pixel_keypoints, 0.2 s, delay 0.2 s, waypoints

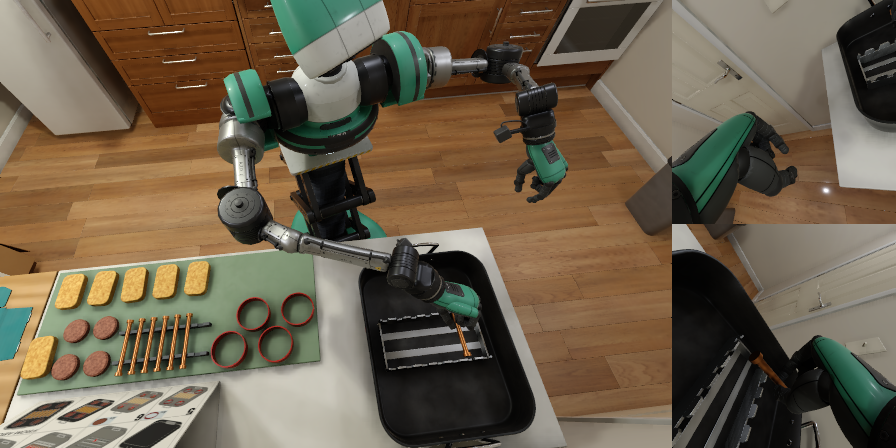R 263 215 694, 19 83 52, 98 -17 -9, 0, tips 15 37 124, 16 58 125, 7 44 64, -10 41 58, -21 41 53. L 461 -75 780, 3 51 86, -53 -72 45, 10, tips 15 -29 124, 15 -64 125, 7 -44 74, -10 -40 66, -21 -39 59. Base. Camera 846, -2 -51 -86

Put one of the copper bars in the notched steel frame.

R645595553641653547649651546t501506498i501494498m500500500r500499501l501500500 L713403502681447501691459501t500500500i500501500m500500500r500500500l500500500 B500500500
